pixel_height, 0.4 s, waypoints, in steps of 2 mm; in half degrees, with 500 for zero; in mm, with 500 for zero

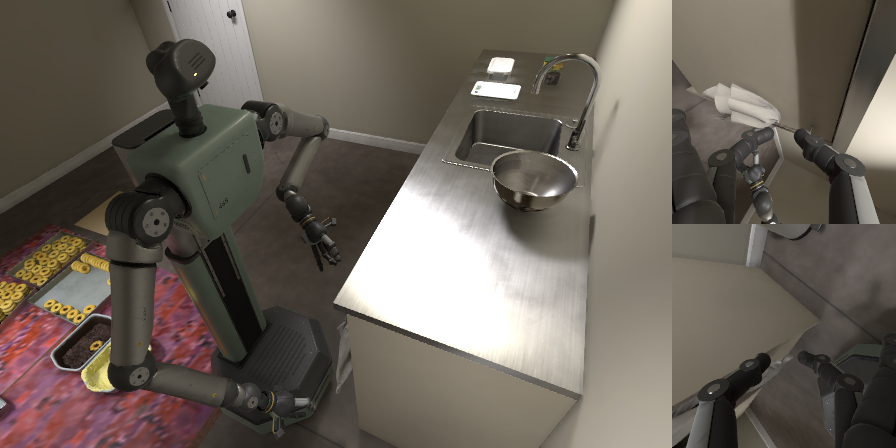R -204 1277 499, 63 77 10, -76 64 -12, 31, tips 0 -25 145, 23 103 129, 0 24 147, -23 103 129. L -84 963 872, 54 51 -67, 33 -86 -38, 22, tips 0 21 145, 23 -103 129, 0 -19 146, -23 -102 130. Camera 1795, -6 67 74, 100 8 0

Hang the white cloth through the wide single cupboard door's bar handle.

R289394295505492478499t500500500i500500500m500500500r500500500 L334259416500500500501t500500500i500500500m500500501r500500500
